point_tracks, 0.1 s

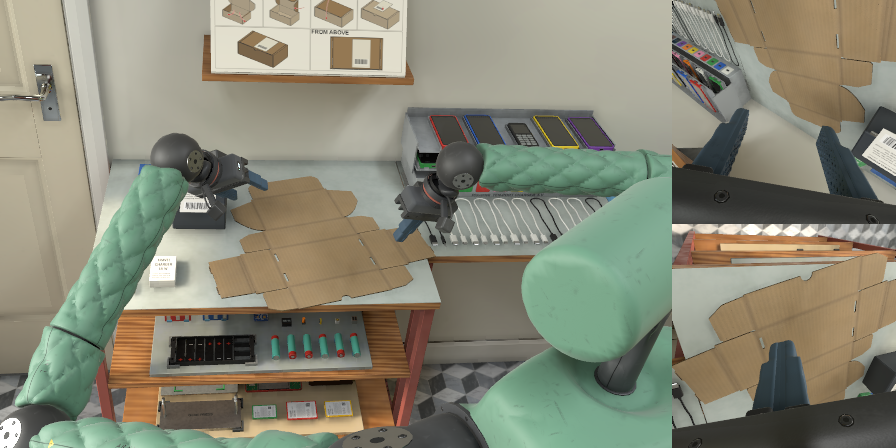R 131 21 1474, -46 62 64, -84 -7 -54, 0. L -173 -68 1426, 47 21 86, -88 24 42, 62. Base. Camera 1062, 8 -79 -61
0: (432.5, 195.5, 1.398)
1: (403.7, 234.0, 1.480)
2: (395.9, 233.3, 1.469)
10: (208.0, 171.7, 1.323)
11: (228.9, 193.8, 1.444)
12: (263.5, 182.7, 1.409)
base: (0.000, 0.000, 0.000)

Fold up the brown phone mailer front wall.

0: (437.5, 199.6, 1.415)
1: (407.6, 236.6, 1.497)
2: (399.8, 235.9, 1.485)
10: (248.6, 167.3, 1.361)
11: (253.1, 199.8, 1.475)
12: (291.0, 189.1, 1.458)
